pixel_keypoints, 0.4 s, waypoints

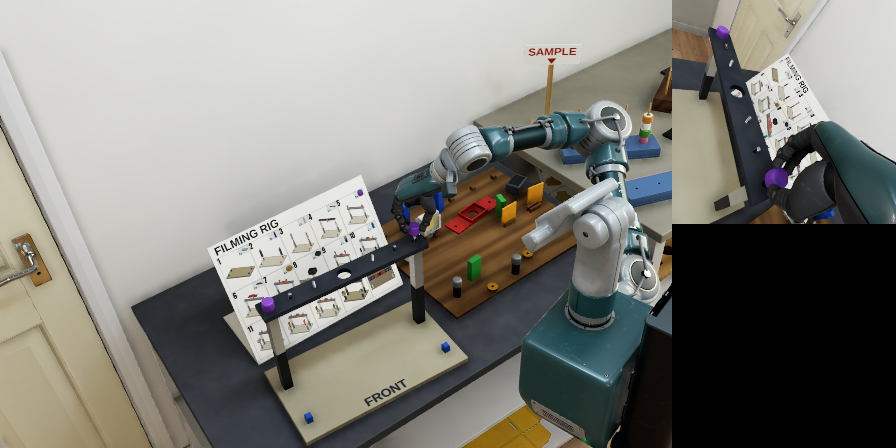R 165 1 1552, 7 77 64, -95 -13 27, 17, tips 17 29 124, 25 61 125, 6 62 125, -10 43 56, -22 42 51. Base. Camera 2085, -11 -76 -64

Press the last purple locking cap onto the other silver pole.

R576437504581505506571504503t503527490i496486495m499487494r500500500l500500500 B500500500
